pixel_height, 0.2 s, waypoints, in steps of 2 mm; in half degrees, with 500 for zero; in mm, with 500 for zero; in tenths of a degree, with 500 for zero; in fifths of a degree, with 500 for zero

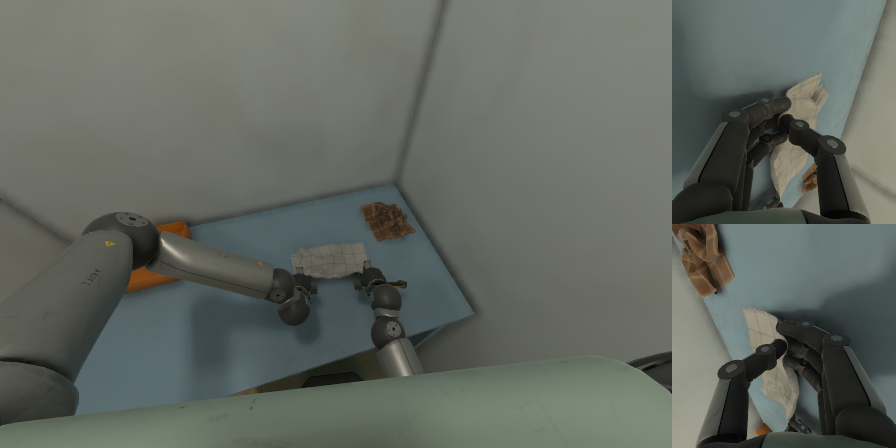R 99 751 363, -8 74 66, 6 67 -74, 0, tips 0 -6 142, 23 5 144, 0 11 147, -23 5 144. L -113 752 344, -6 75 66, -6 -66 74, 0, tips 0 4 143, 23 -2 144, 0 -12 148, -23 -1 144. Base. Head -6 53. Camera 1589, 0 80 60, 100 0 0

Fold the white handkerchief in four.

R365277416500500500500t500504498i500499500m500494497r500500500 L301283415500500500500t500493497i500500500m500511496r500500500 B500500500
